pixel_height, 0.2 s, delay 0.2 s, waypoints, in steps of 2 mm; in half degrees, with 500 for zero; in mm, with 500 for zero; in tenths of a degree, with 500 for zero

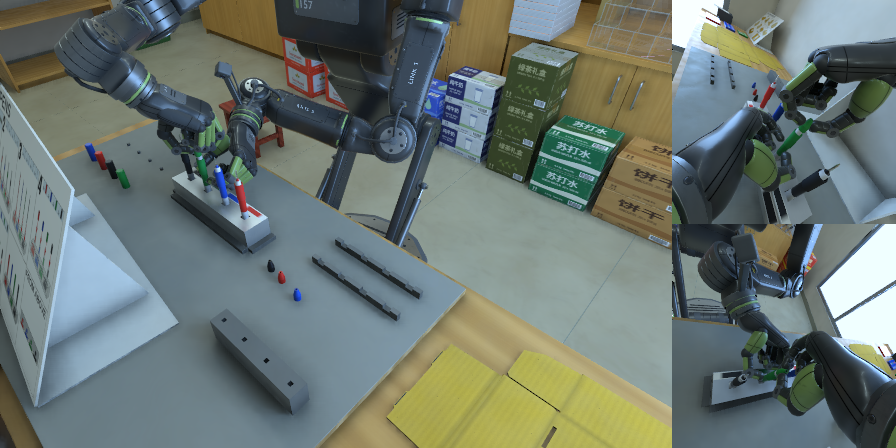R -248 409 652, -2 100 2, 98 2 21, 1, tips 19 34 106, 20 56 108, 6 45 63, -10 43 56, -22 42 51. L -254 463 651, -71 39 -59, -64 0 77, 8, tips 18 -31 106, 18 -64 108, 6 -43 74, -10 -40 66, -22 -39 60. Base. Camera 1361, -2 66 75, 100 3 0

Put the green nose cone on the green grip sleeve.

R197150480500500500499t501507497i501492495m500500500r500500500l500500500 L202181449500500500501t500500500i500500500m500500500r500500500l501499499 B500500500
